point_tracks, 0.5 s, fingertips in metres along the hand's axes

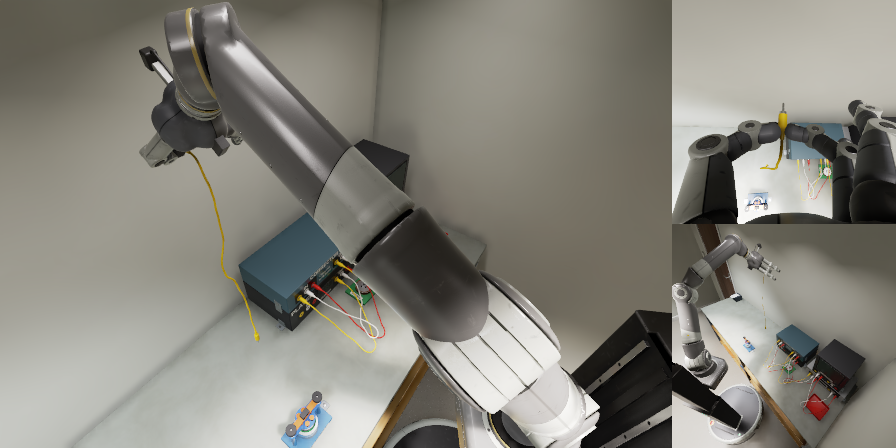R -267 -136 598, -49 16 86, 65 -58 48, 4, tips 0 -16 159, 30 93 177, 0 11 161, -30 93 177. Base. Camera 1017, -1 -75 -67
0: (193.4, 117.2, 0.495)
1: (178.6, 149.5, 0.592)
2: (190.3, 143.2, 0.604)
3 thumb: (0.000, -0.016, 0.159)
4 index: (0.030, 0.093, 0.177)
5 middle: (0.000, 0.011, 0.161)
6 ring: (-0.030, 0.093, 0.177)
base: (0.000, 0.000, 0.000)

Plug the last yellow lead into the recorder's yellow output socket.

0: (193.4, 117.2, 0.495)
1: (179.6, 149.0, 0.593)
2: (189.4, 143.7, 0.603)
3 thumb: (0.000, -0.004, 0.151)
4 index: (0.030, 0.094, 0.177)
5 middle: (0.000, -0.007, 0.150)
6 ring: (-0.030, 0.094, 0.176)
